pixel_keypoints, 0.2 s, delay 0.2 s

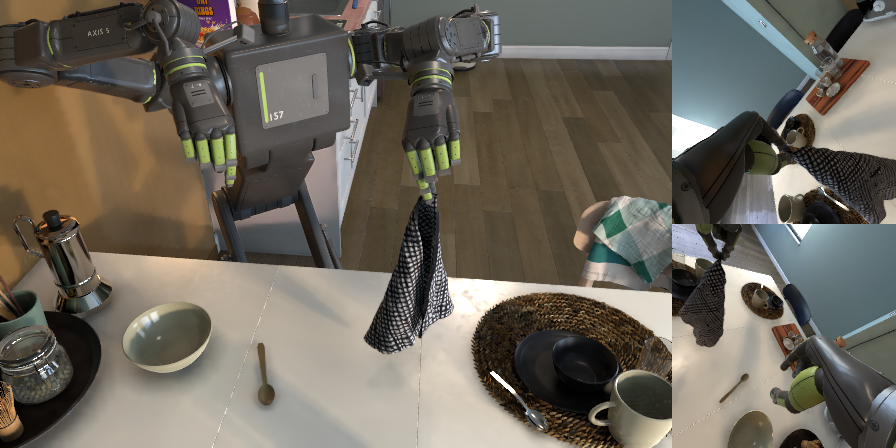R -169 -80 834, 4 83 56, 45 49 -75, 17, tips 15 24 124, 15 70 125, 6 43 74, -10 40 66, -21 39 59. L 134 -47 795, 21 92 32, 30 -38 87, 0, tips 15 -42 125, 16 -55 127, 6 -45 63, -10 -43 56, -22 -41 51. Camera 814, -4 -82 -58

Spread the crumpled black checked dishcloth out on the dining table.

R375307500384411502391429498t500500500i499500500m500500500r500500500l499500500 L577325500t505461478i509541475m500500500r500500500l501500501
